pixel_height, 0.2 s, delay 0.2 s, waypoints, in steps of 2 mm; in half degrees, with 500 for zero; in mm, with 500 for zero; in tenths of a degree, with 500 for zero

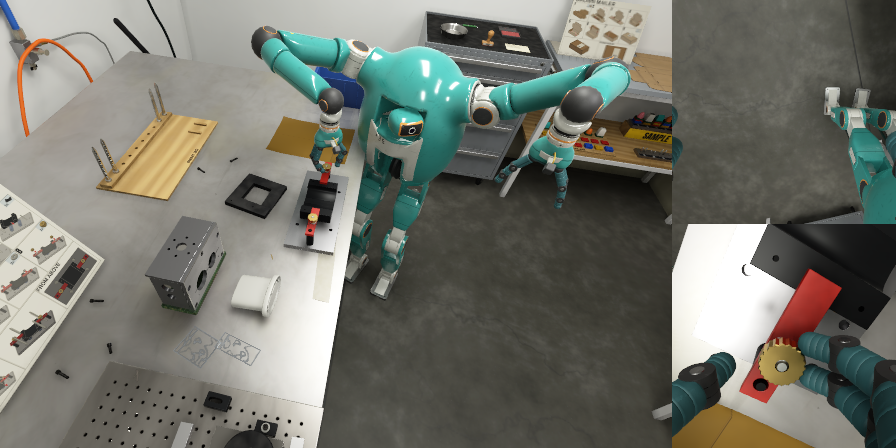R 30 805 964, 0 100 0, -92 0 -39, 40, tips 0 -40 145, 12 17 147, -12 17 147. L 531 612 689, 0 100 -1, -87 1 50, 126, tips 0 75 145, 12 -74 147, -12 -74 147. Base. Camera 1804, 6 75 66, 100 -8 0

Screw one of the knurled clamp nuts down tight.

R326165499500565500465t500536489i500474488m500475488 L528188597 B501500500
